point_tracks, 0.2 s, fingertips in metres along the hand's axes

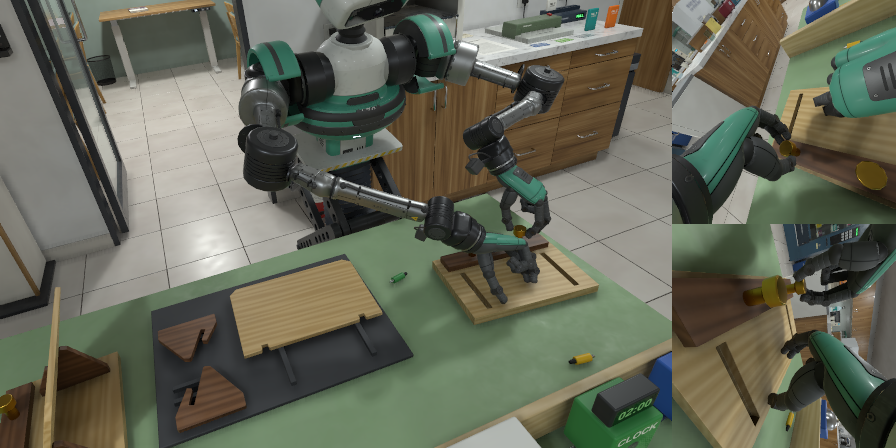R 351 122 907, 44 90 6, 81 -42 40, 67, tips 13 7 124, 23 89 125, 7 89 125, -10 41 65, -21 39 59. L 397 9 998, 8 84 54, -84 -24 49, 26, tips 15 -26 124, 23 -67 125, 7 -67 125, -10 -40 66, -21 -39 59. Base. Camera 665, -8 -83 -55
0: (488.7, 230.5, 0.900)
1: (499.4, 296.3, 0.889)
2: (528.6, 275.2, 0.924)
3 thumb: (0.013, 0.007, 0.124)
4 index: (0.023, 0.089, 0.125)
5 middle: (0.007, 0.089, 0.125)
6 ring: (-0.010, 0.041, 0.065)
7 little: (-0.021, 0.039, 0.059)
10: (527.7, 177.7, 0.932)
11: (508.5, 224.7, 1.009)
12: (530.4, 229.9, 0.986)
13 thumb: (0.015, -0.026, 0.124)
14 index: (0.023, -0.067, 0.125)
15 middle: (0.007, -0.067, 0.125)
16 ring: (-0.010, -0.040, 0.066)
17 little: (-0.021, -0.039, 0.059)
base: (0.000, 0.000, 0.000)

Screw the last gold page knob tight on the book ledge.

0: (488.6, 232.9, 0.902)
1: (498.6, 298.7, 0.892)
2: (528.0, 277.6, 0.927)
3 thumb: (0.015, 0.006, 0.125)
4 index: (0.024, 0.089, 0.125)
5 middle: (0.007, 0.088, 0.126)
10: (527.8, 178.6, 0.932)
11: (509.6, 226.7, 1.004)
12: (529.2, 228.9, 0.992)
13 thumb: (0.015, -0.029, 0.124)
14 index: (0.023, -0.063, 0.125)
15 middle: (0.007, -0.063, 0.125)
16 ring: (-0.010, -0.040, 0.065)
17 little: (-0.022, -0.039, 0.060)
